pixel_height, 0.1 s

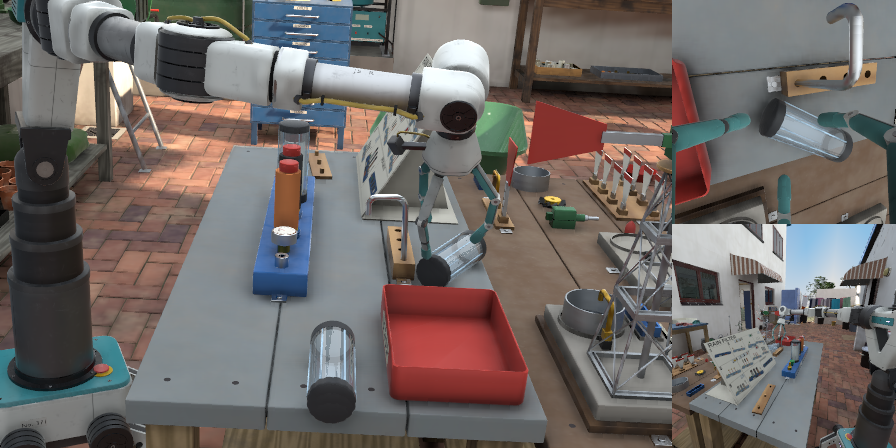R 197 477 1221, 6 94 35, 57 -32 76, 84, tips 0 -48 199, 42 24 199, -42 24 199. Base. Camera 574, 2 36 93, 100 -6 0

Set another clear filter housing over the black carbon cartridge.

R442242082500500500501t500499500i500500500m500500500 B500500500
